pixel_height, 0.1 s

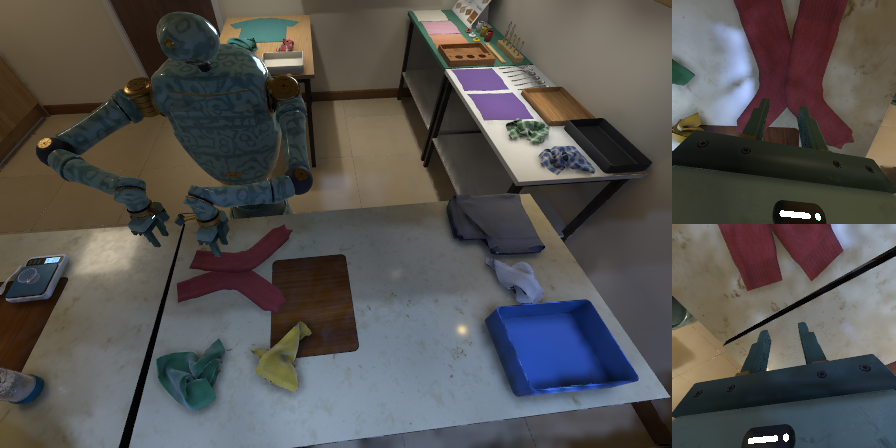R -600 829 585, -1 99 -10, -15 -10 -98, 39. L -384 826 546, -1 99 -10, 16 11 98, 40. Base. Camera 981, 0 79 61, 100 1 0

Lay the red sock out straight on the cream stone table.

R162241131 L222250135 B500500500
